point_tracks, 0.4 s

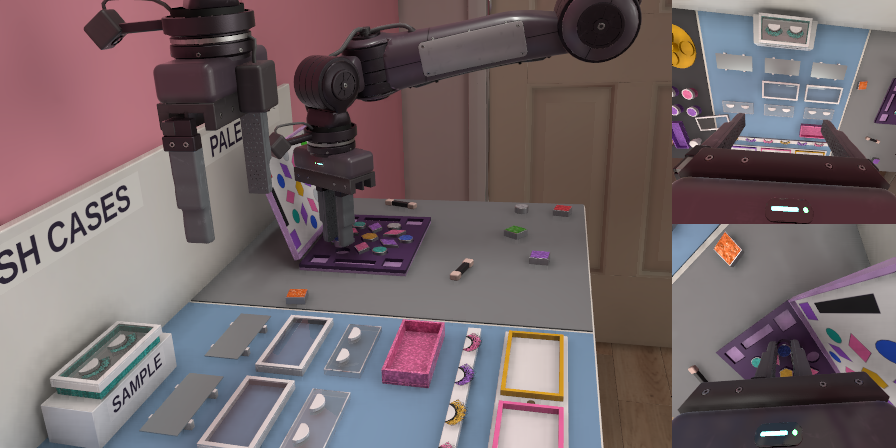R 3 14 988, 7 94 35, -69 -21 70, 20. L -87 -19 597, 7 94 35, 29 -35 89, 110. Base. Camera 391, -7 -94 -35
0: (330.8, 148.6, 0.947)
1: (347.2, 236.2, 0.975)
2: (327.4, 230.0, 1.002)
10: (212.2, 53.8, 0.555)
11: (260.4, 177.2, 0.655)
12: (195.1, 228.2, 0.539)
base: (0.000, 0.000, 0.000)

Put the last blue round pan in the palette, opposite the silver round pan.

0: (331.1, 150.6, 0.947)
1: (346.2, 237.7, 0.976)
2: (328.9, 232.2, 1.001)
10: (212.2, 53.8, 0.555)
11: (260.4, 177.2, 0.655)
12: (195.0, 228.1, 0.539)
